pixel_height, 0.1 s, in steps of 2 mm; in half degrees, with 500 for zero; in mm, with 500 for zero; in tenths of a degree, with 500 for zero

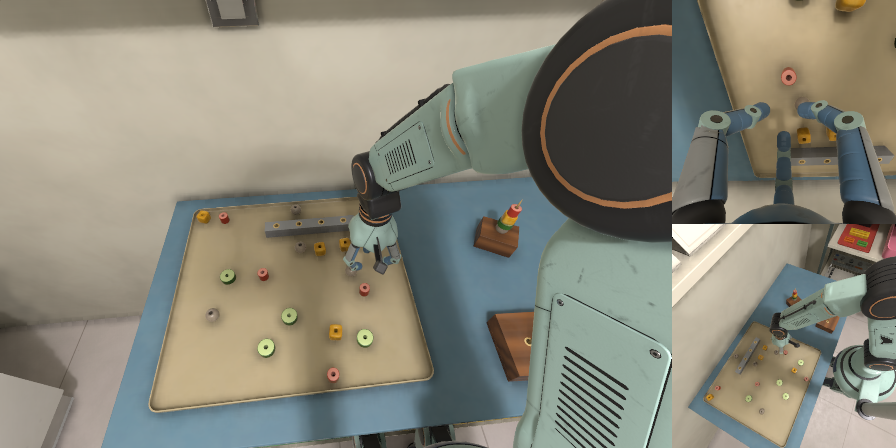R 72 570 351, 1 100 0, -89 1 45, 37, tips 0 -27 146, 23 13 146, -23 13 146. Base. Camera 1469, 0 79 62, 100 0 0

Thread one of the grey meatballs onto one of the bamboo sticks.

R355255444501500501499t500500500i500500500m500500500 B500500500
